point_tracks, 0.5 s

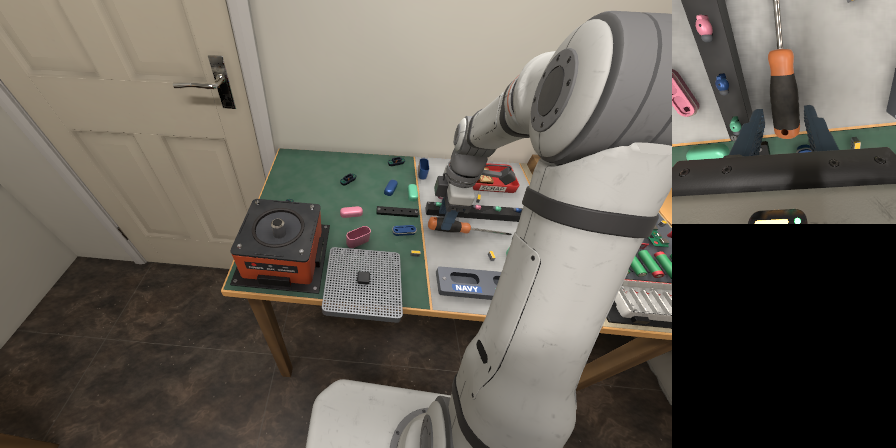R 268 -16 740, 0 67 74, -14 74 -66, 43. Base. Head 8 48. Camera 579, 0 -67 -74
0: (459.5, 178.1, 0.650)
1: (443.2, 207.2, 0.761)
2: (445.8, 225.8, 0.719)
base: (0.000, 0.000, 0.000)
head: (0.140, 0.837)

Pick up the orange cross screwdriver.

0: (455.4, 187.3, 0.670)
1: (440.1, 214.4, 0.780)
2: (442.3, 232.9, 0.739)
base: (0.000, 0.000, -0.001)
